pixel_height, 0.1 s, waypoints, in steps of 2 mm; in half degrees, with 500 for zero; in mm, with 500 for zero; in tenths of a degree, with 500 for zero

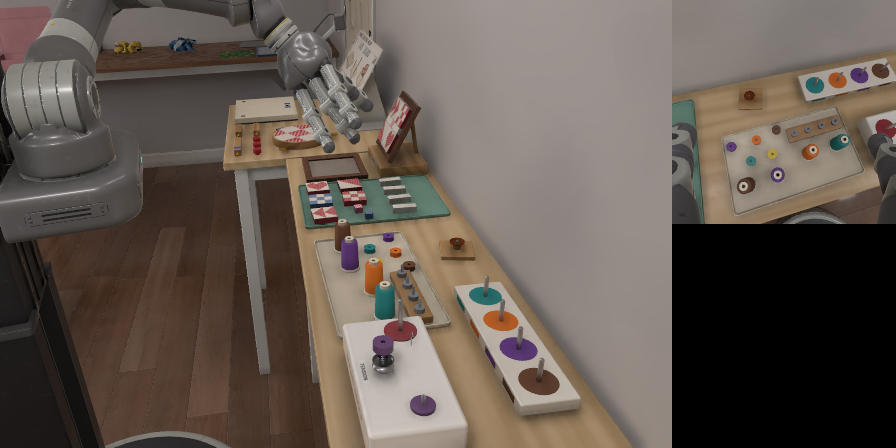R 26 310 1023, 66 74 -11, -17 0 -99, 152, tips 0 -93 176, 30 124 157, 0 90 178, -30 124 157. Base. Camera 1485, -2 46 89, 100 4 0

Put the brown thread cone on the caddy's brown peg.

R356115587500500500500t500503500i500499501m500497500r500499501 B500500500
